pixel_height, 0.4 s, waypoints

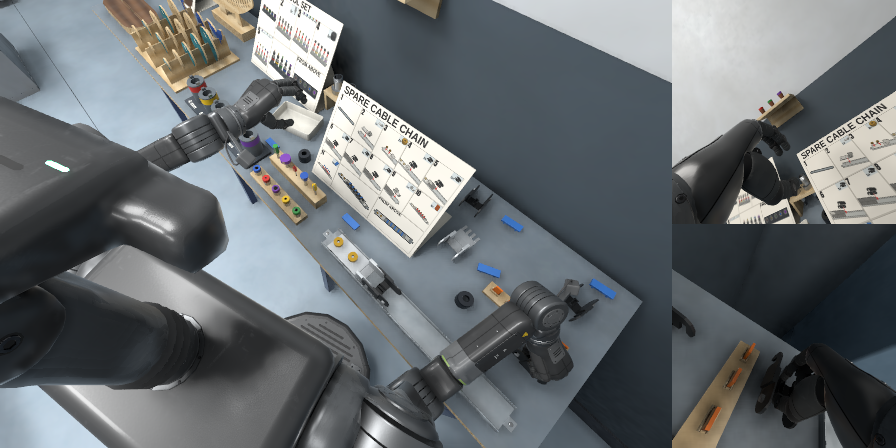R 430 789 56, 0 100 0, 57 1 -82, 7, tips 15 32 124, 16 64 125, 7 43 67, -10 40 59, -21 40 54. L -110 487 546, 50 71 50, -50 71 -50, 41, tips 15 -19 124, 24 -75 125, 6 -74 125, -10 -40 66, -22 -39 59. Base. Camera 817, -3 88 46, 100 3 0

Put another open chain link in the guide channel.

R537351071501458501493t503527489i504472488m500501496r500501498l500502497 L293109330500500500501t500500500m500499500r500500499l500500500 B501500500
